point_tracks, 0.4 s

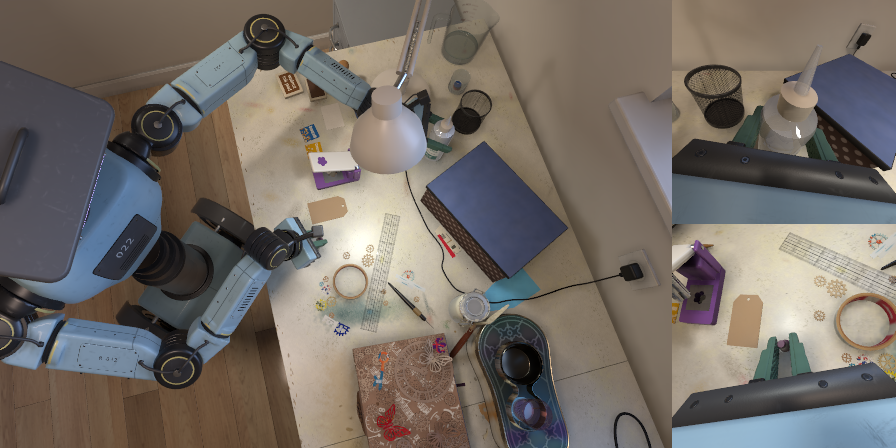R -41 37 1077, 49 -7 87, 52 83 -22, 16. L 278 -217 1085, 90 26 36, -17 95 -27, 53. Camera 1099, 0 -27 -96
0: (290.4, 243.0, 0.973)
1: (314.7, 231.7, 1.081)
2: (322.0, 243.7, 1.073)
10: (406.0, 119.9, 1.042)
11: (444.6, 149.7, 1.075)
12: (447.5, 123.7, 1.095)

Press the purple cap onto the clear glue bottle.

0: (275.4, 248.3, 0.891)
1: (305.2, 238.7, 0.997)
2: (309.5, 246.1, 0.992)
10: (382.1, 134.9, 1.019)
11: (416.6, 172.4, 1.047)
12: (426.2, 149.3, 1.063)
